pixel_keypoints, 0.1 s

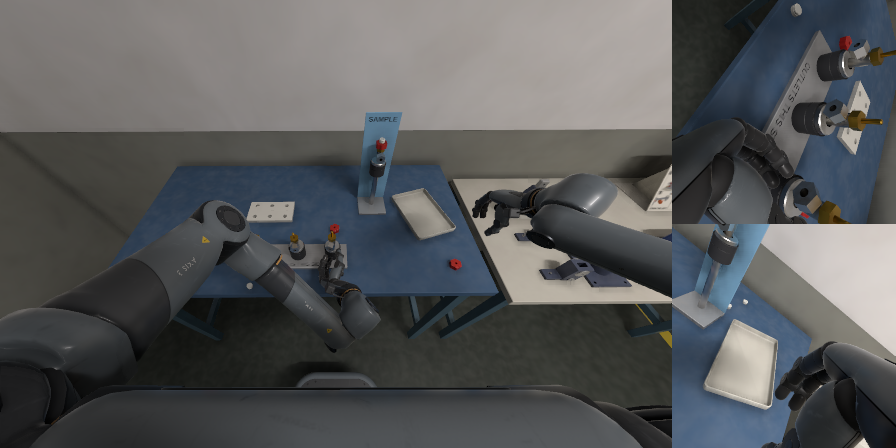R 400 -5 603, -1 62 79, 0 -79 62, 43, tips 16 17 123, 26 77 124, 6 76 124, -13 40 67. L -10 101 690, 4 -78 62, 59 -48 -65, 39, tips 17 -19 123, 26 -74 125, 6 -75 125, -13 -40 67. Base. Head 0 52. Camera 695, 0 -62 -79

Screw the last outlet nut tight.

R674447499651512495641481503t500499500i500500500r500500499 L483600506494540503490550504t499499499i500500501m500500500r500500500 B500500500
